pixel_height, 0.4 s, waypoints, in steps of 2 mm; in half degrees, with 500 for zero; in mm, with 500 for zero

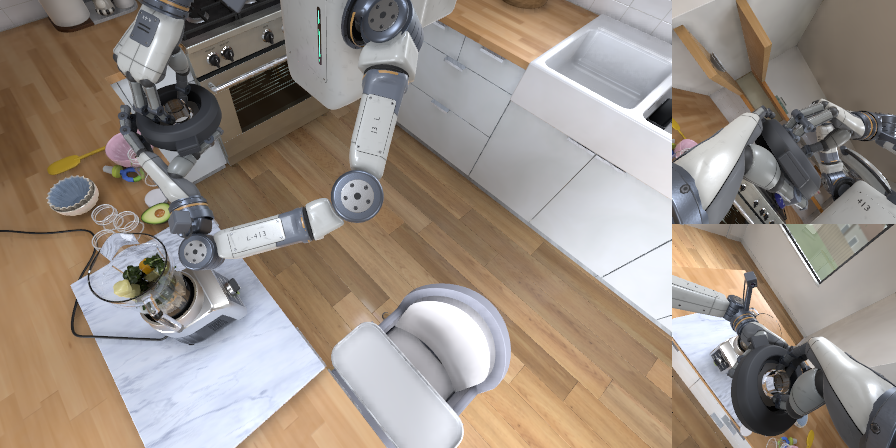R -258 374 438, -11 99 6, -50 0 -86, 28, tips 10 22 124, 24 65 125, 7 64 125, -10 43 56, -22 42 51. L -252 395 432, 27 -30 92, 95 23 -20, 96, tips 14 13 122, 21 -130 107, -1 -119 117, -18 -104 119, -31 -125 83. Camera 1825, 1 86 51, 100 -1 0

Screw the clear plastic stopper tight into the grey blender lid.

R176112719502531500484t508533490i498486495m498486493r500500500l500500500 L179118717501499501500t506483505i500500500m504510502r504507501l500499501
